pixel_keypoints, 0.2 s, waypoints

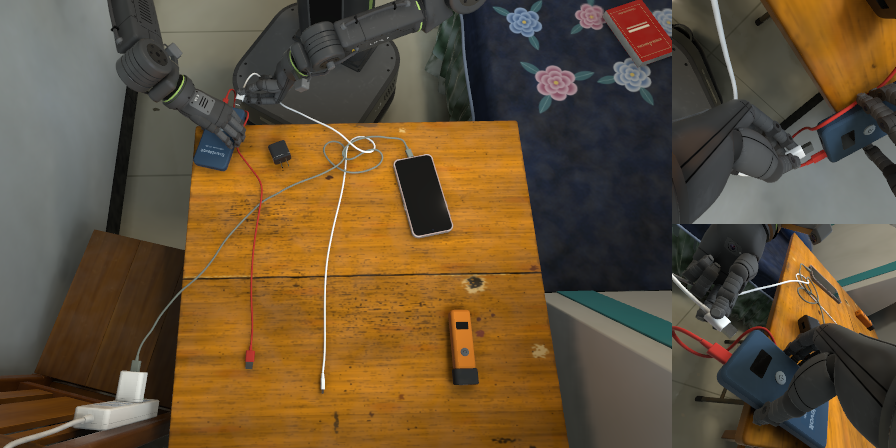R -227 -188 1005, 0 39 92, 97 23 -10, 63, tips 14 0 105, 16 76 106, 2 75 105, -11 76 102, -23 70 92. L -190 -269 1041, -99 12 4, -8 -35 -93, 1, tips 14 -30 104, 19 -45 106, 5 -43 105, -8 -37 47, -18 -35 43. Base. Camera 1551, 0 -34 -94

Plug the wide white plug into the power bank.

R373303501371353500403365501t501546493i500473497m501485498r500495500l500500500 L464296500407306501408313496t502469483i496519491m499514491r500500500l501501501 B500500500
